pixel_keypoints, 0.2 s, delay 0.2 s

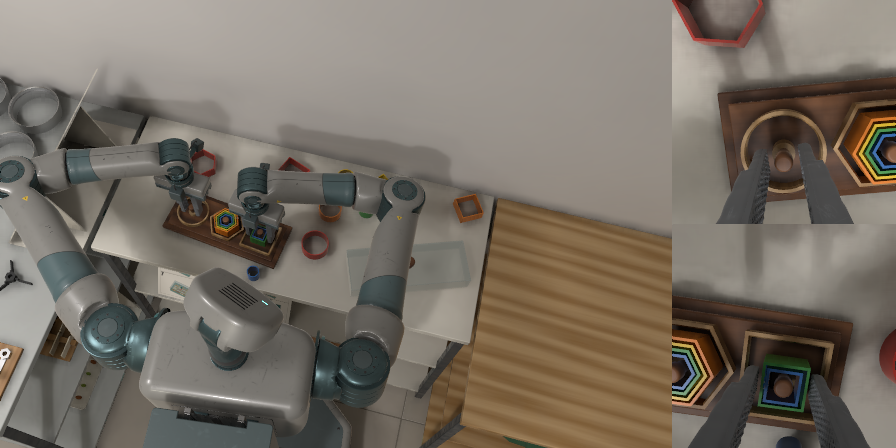R -197 24 1734, -4 43 90, 93 34 -12, 49. L -381 -42 1756, -4 43 90, 95 29 -10, 29. Base. Camera 1633, 4 -43 -90

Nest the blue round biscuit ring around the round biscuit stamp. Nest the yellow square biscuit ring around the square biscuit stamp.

R421480496410503496437518496 L348440497362477497348470496 B500500500
